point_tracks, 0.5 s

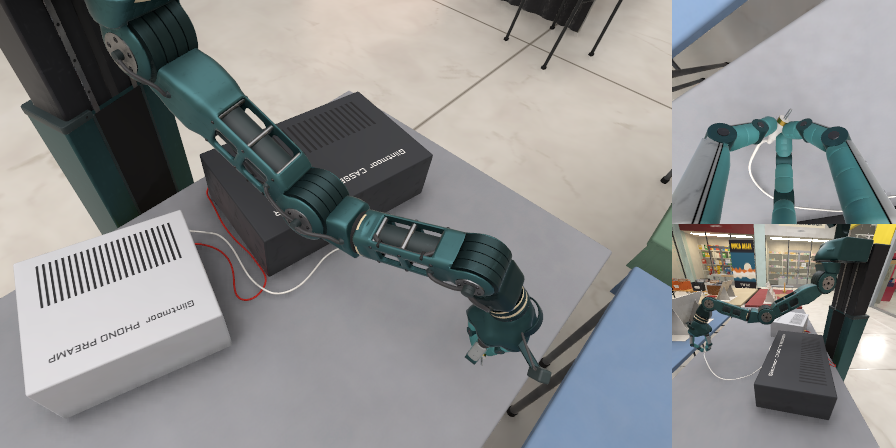R 241 207 732, -5 61 79, -98 -20 9, 4, tips 0 -17 152, 6 4 149, -6 4 149. Base. Camera 1563, 6 -61 -79
0: (503.6, 314.2, 0.637)
1: (485.5, 347.5, 0.731)
2: (471.0, 344.2, 0.733)
3: (0.000, -0.017, 0.152)
4: (0.006, 0.004, 0.149)
5: (-0.006, 0.004, 0.149)
base: (0.000, 0.000, 0.000)

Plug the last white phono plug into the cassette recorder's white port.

0: (505.9, 311.7, 0.630)
1: (495.7, 347.4, 0.723)
2: (464.0, 340.3, 0.728)
3: (0.000, 0.017, 0.130)
4: (-0.024, -0.014, 0.118)
5: (0.024, -0.014, 0.118)
